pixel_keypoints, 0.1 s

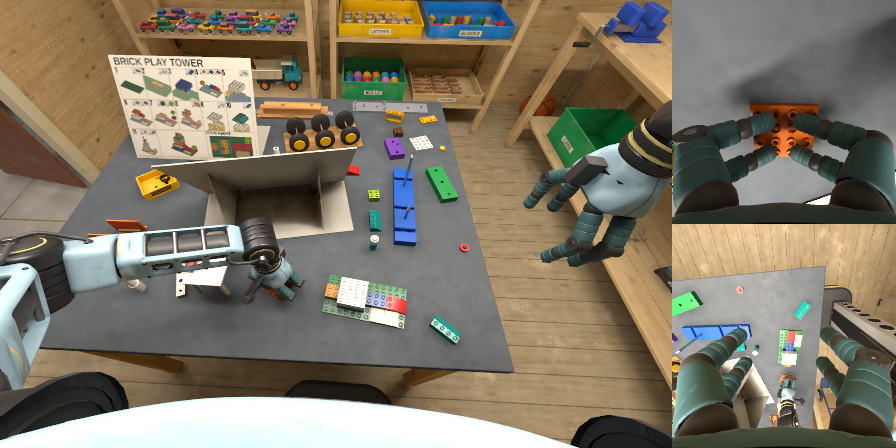R 310 6 398, -8 55 83, -12 82 -56, 76, tips 18 -46 131, 19 46 131, -19 46 131, -19 -46 131. L -143 155 698, 0 56 83, -89 -38 26, 14, tips 19 15 109, 19 -15 109, -19 -15 109, -19 14 110. Base. Head 4 56. Camera 1467, 0 -56 -83

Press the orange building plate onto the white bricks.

R795415500704464503726551497t500500500i500500500m500500500r500500500 L433560501439588498446593504t500494497i500508495m500507494r500493494 B500500500
